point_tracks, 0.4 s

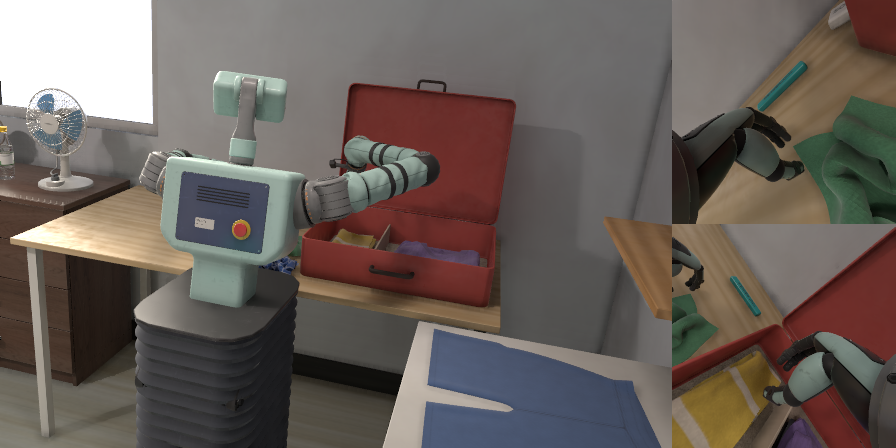R 44 -93 2050, -8 95 30, 1 -30 95, 34, tips 13 16 104, 18 62 105, 4 62 105. L -221 -1 2182, -9 95 31, -8 30 -95, 31, tips 12 -17 104, 18 -61 105, 3 -61 105. Base. Camera 748, 8 -95 -31
0: (351.3, 159.5, 2.014)
1: (348.3, 197.1, 2.025)
2: (348.1, 192.9, 2.076)
3: (0.013, 0.016, 0.104)
4: (0.018, 0.062, 0.105)
5: (0.004, 0.062, 0.105)
10: (274.3, 189.9, 2.145)
11: (271.1, 224.9, 2.158)
12: (273.7, 220.5, 2.207)
13: (0.012, -0.017, 0.104)
14: (0.018, -0.061, 0.105)
15: (0.003, -0.061, 0.105)
base: (0.000, 0.000, 0.000)

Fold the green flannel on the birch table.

0: (351.3, 159.5, 2.014)
1: (348.3, 197.1, 2.024)
2: (348.1, 192.9, 2.076)
10: (273.8, 194.3, 2.152)
11: (270.9, 229.1, 2.164)
12: (273.4, 224.7, 2.212)
13: (0.013, -0.017, 0.104)
